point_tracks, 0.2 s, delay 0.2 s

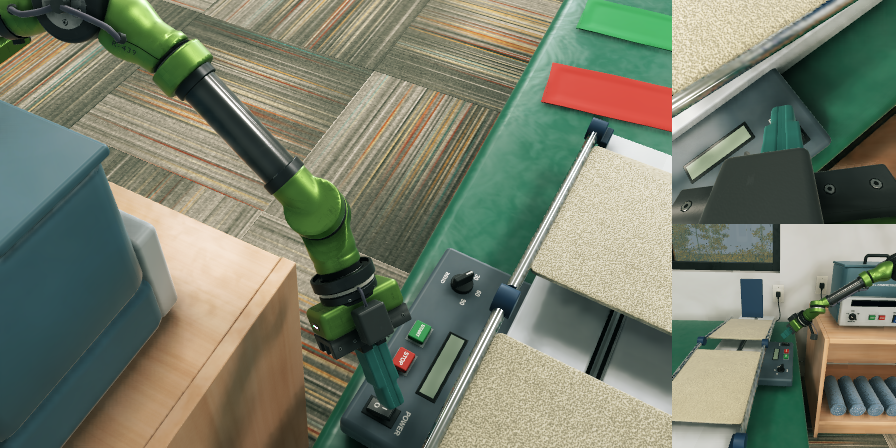R 58 187 735, 35 92 19, -86 40 -33, 0. Camera 779, 0 -63 -77
0: (349.7, 295.1, 0.712)
1: (395.0, 388.4, 0.738)
2: (380.0, 397.1, 0.732)

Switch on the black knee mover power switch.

0: (352.1, 312.2, 0.730)
1: (396.4, 402.5, 0.756)
2: (381.6, 411.3, 0.750)
